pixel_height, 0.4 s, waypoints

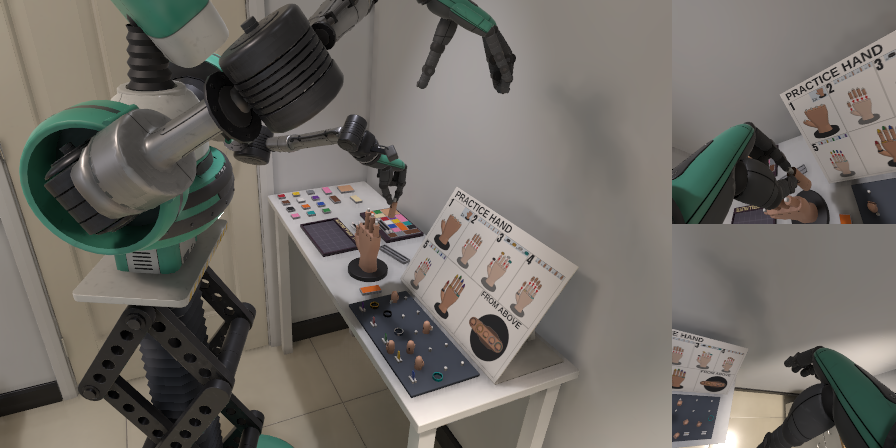R 196 162 777, 0 100 0, 100 0 -5, 96, tips 15 -12 123, 21 106 124, 4 106 125, -13 107 122, -28 104 102. L 146 514 1108, 9 100 4, -77 10 -63, 1, tips 16 -36 124, 16 -58 125, 7 -45 62, -10 -43 56, -22 -42 51. Base. Camera 792, 1 47 88, 100 -1 0

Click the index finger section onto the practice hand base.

R460081630500500500500 L371182277503489498499t500493498i502508497m500500501r500500500l501500500 B501501500
